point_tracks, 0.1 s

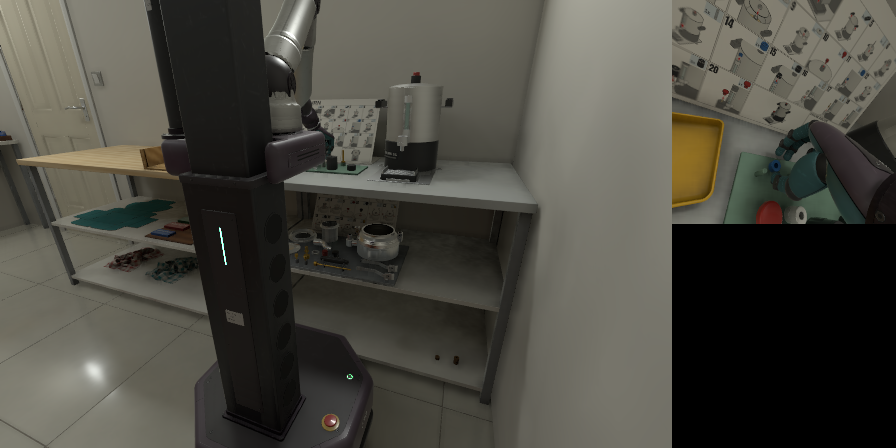R -60 -286 1334, 2 93 37, 66 -29 70, 24, tips 15 27 124, 24 66 126, 7 67 125, -10 40 66, -21 39 59. Base. Camera 1044, -2 -93 -37
0: (319.9, 126.6, 1.289)
1: (317.2, 156.6, 1.318)
2: (324.4, 155.2, 1.349)
3: (0.015, 0.027, 0.124)
4: (0.024, 0.066, 0.126)
5: (0.007, 0.067, 0.125)
6: (-0.010, 0.040, 0.066)
7: (-0.021, 0.039, 0.059)
base: (0.000, 0.000, 0.000)

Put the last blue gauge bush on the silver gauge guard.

0: (320.1, 129.3, 1.294)
1: (318.0, 159.1, 1.326)
2: (323.7, 157.9, 1.351)
3: (0.015, 0.031, 0.124)
4: (0.024, 0.059, 0.126)
5: (0.007, 0.062, 0.125)
7: (-0.021, 0.039, 0.058)
